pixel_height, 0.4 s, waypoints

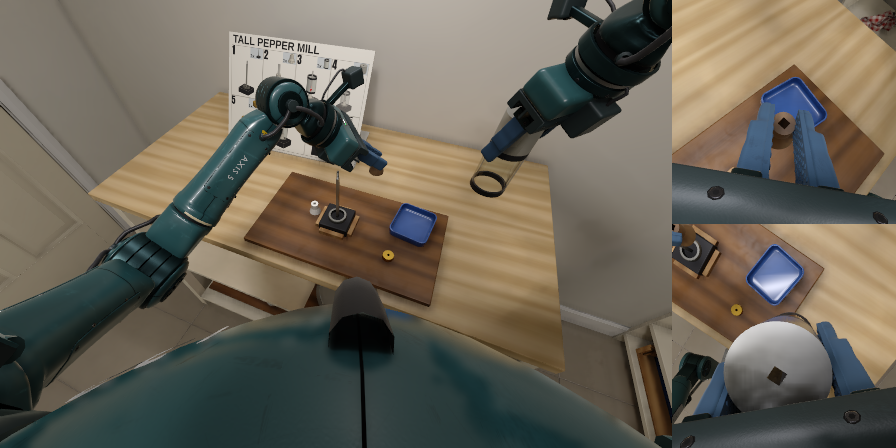R 243 247 331, -14 94 30, 91 0 41, 52. L 76 345 422, 73 65 20, 27 -1 -96, 17. Base. Head 4 52. Camera 562, 0 79 61, 100 0 0

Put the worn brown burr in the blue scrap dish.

R508144316500500500490 L413180169501491499483 B500500500
